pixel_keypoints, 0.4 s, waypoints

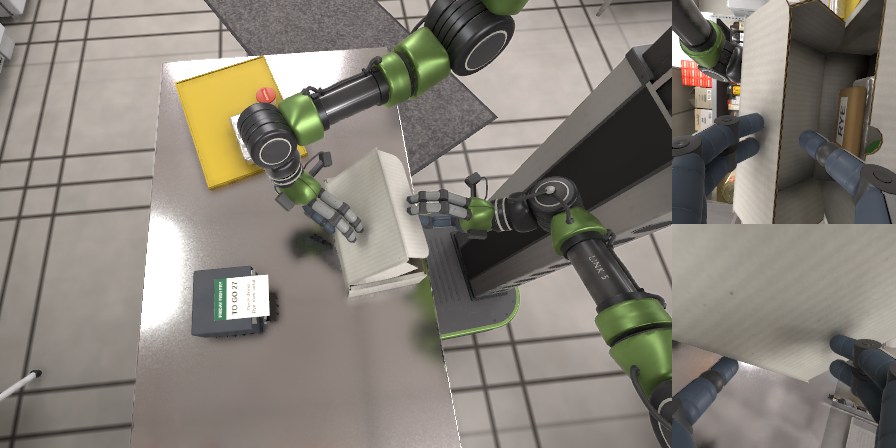R 8 10 702, 65 65 39, 47 5 -88, 76, tips 0 -47 145, 12 46 146, -12 46 146. L 141 -23 678, -100 -8 0, -3 35 94, 31, tips 0 22 145, 12 -25 146, -12 -28 146. Base. Camera 764, 1 -35 -94

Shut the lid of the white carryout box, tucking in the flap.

R465442492494504497520510510t500502500i500501500m500500500 L644478464577488514574479527t500499500i500502500m500513499 B500500500
